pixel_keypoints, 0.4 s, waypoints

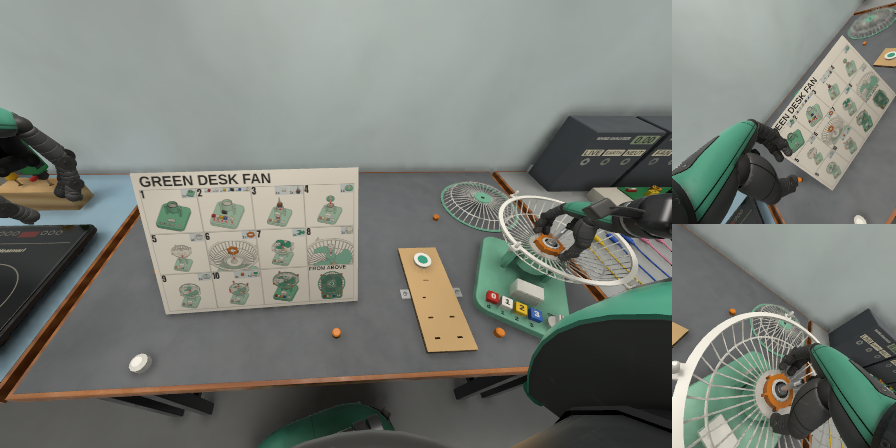R 468 40 523, -2 68 73, 10 -73 68, 60, tips 8 11 123, 25 86 125, 6 86 125, -10 41 58, -22 41 53. L -330 -27 274, -3 69 72, -30 69 -66, 26, tips 15 -27 124, 24 -67 125, 6 -67 125, -10 -40 66, -21 -39 59. Base. Camera 529, 3 -69 -72

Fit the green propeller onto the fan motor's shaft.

R758464500724550496704505504t507497501i498500500m500500500r500499506l501498505 L110288501191481507229448496t500500500i500500499m500500500r500500500l500500499 B500500500
